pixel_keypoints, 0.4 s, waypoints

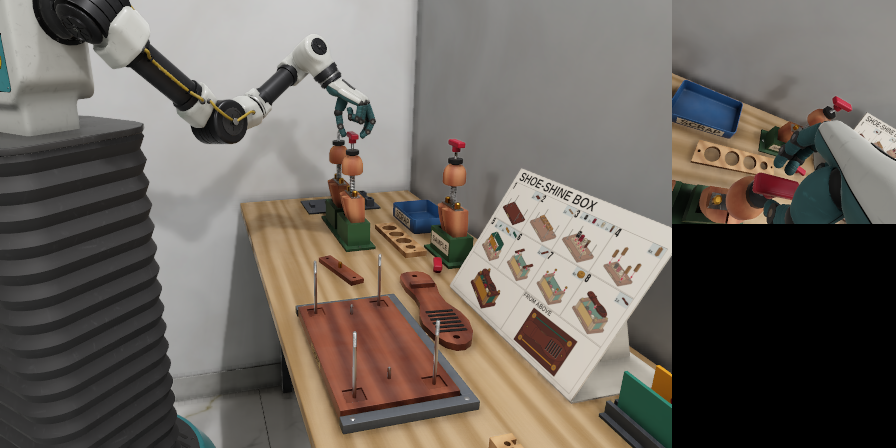R 45 -237 1398, 0 94 33, 100 3 -7, 34, tips 15 22 124, 24 71 125, 6 71 126, -10 41 61, -21 39 56. Base. Camera 536, -1 -94 -33

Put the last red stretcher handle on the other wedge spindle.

R517289499505360500529360499t500498500i499503501m500502500r500500504l500500503 B500500500
